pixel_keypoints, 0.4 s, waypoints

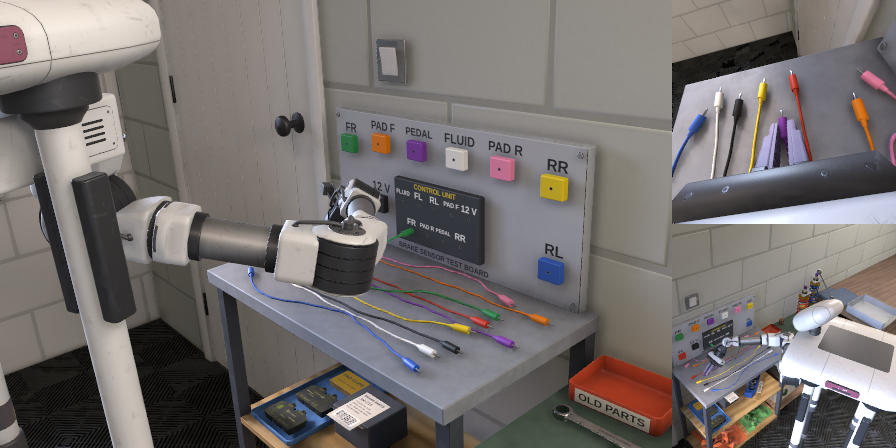R -45 66 1459, -40 50 77, 77 -26 58, 11. Camera 572, -7 -94 -34

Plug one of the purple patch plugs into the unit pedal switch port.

R489432456477475474486473465
